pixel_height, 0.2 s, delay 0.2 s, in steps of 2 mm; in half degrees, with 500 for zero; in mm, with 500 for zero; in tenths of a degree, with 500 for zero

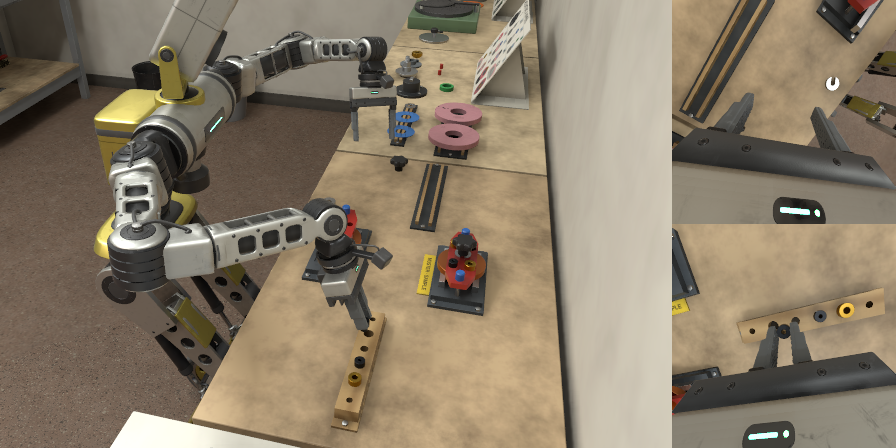R 54 753 823, 33 94 -9, -25 0 -97, 18. L 102 688 1425, 5 94 -34, -99 0 -15, 80. Base. Camera 1639, 1 56 83, 100 -1 0

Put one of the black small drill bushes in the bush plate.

R358273458500486500491 L373134476 B500500500
